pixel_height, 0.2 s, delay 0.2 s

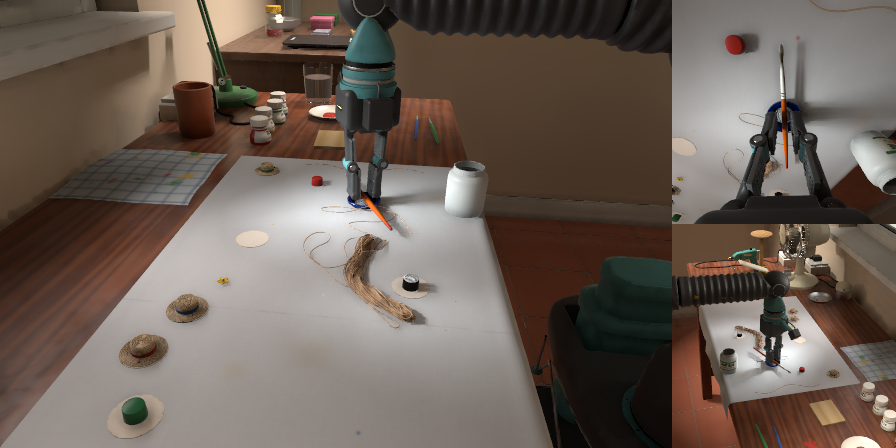R 41 274 614, 0 100 0, 96 0 29, 16. Camera 302, 0 48 88, 100 -1 0

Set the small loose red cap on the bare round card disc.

R364163060
